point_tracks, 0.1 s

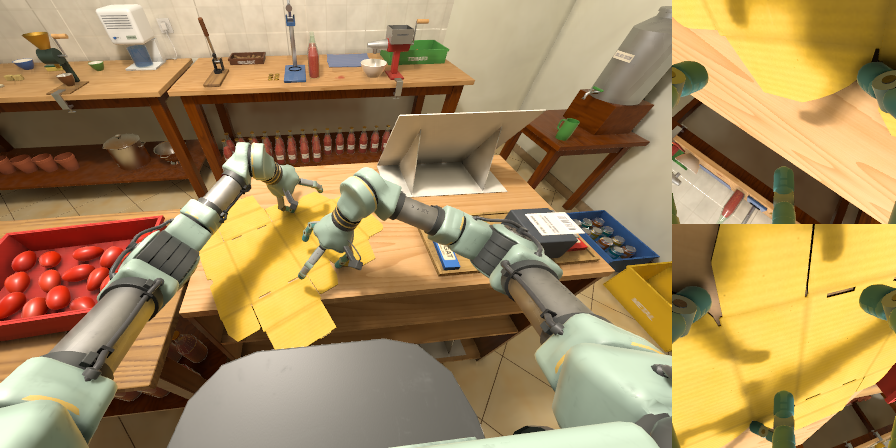R -49 86 636, -43 62 66, -90 -29 -32, 109, tips 0 -62 147, 55 32 147, -55 32 147. L -110 -100 796, 35 19 92, -47 88 0, 110, tips 0 62 146, 55 -32 147, -55 -32 147. Base. Camera 1415, 0 -68 -73
0: (336.3, 228.4, 0.558)
1: (338.5, 263.2, 0.657)
2: (290.9, 250.5, 0.616)
3: (0.000, -0.062, 0.147)
4: (0.055, 0.032, 0.147)
5: (-0.055, 0.032, 0.147)
10: (278.9, 177.8, 0.686)
11: (290.3, 209.3, 0.796)
12: (309.8, 173.1, 0.796)
13: (0.000, 0.062, 0.146)
14: (0.055, -0.032, 0.147)
15: (-0.055, -0.032, 0.147)
base: (0.000, 0.000, 0.000)

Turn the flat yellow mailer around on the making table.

0: (346.2, 219.2, 0.580)
1: (347.7, 254.5, 0.680)
2: (300.9, 239.9, 0.640)
3: (0.000, -0.069, 0.146)
4: (0.055, 0.032, 0.146)
5: (-0.055, 0.032, 0.146)
10: (269.5, 180.6, 0.683)
11: (282.0, 213.0, 0.792)
12: (303.2, 175.7, 0.791)
13: (0.000, 0.069, 0.146)
14: (0.055, -0.032, 0.146)
